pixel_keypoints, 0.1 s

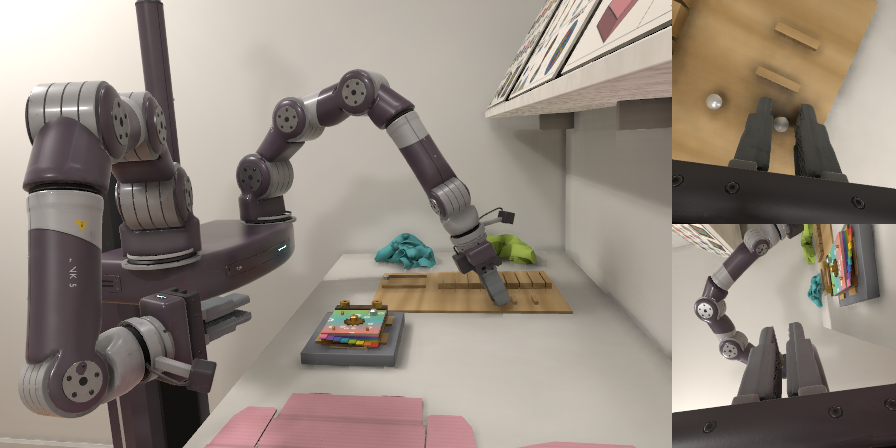R -128 109 684, 58 -18 79, 7 98 18, 12. L 325 143 1061, 48 86 17, 5 16 -99, 23. Base. Camera 356, -6 -98 -16

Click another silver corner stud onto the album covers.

R322674500 L635528501662608512659604490 B500500500
